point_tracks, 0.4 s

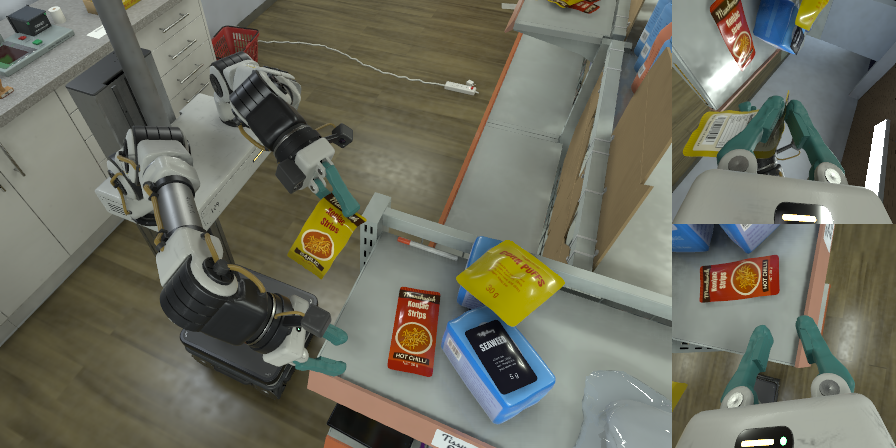R -3 162 582, 73 46 50, -6 78 -63, 24. L 15 -20 604, 62 77 -13, 24 -35 -90, 1. Camera 961, -4 -63 -77
0: (255.6, 316.2, 0.522)
1: (334.1, 334.2, 0.596)
2: (331.8, 367.0, 0.568)
10: (290.7, 139.7, 0.620)
11: (348.2, 204.6, 0.595)
12: (344.0, 210.6, 0.614)

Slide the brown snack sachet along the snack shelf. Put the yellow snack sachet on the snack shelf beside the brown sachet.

0: (257.9, 315.3, 0.523)
1: (335.9, 333.3, 0.597)
2: (333.8, 366.0, 0.569)
10: (337.3, 100.4, 0.648)
11: (399.3, 157.7, 0.633)
12: (393.3, 164.5, 0.650)
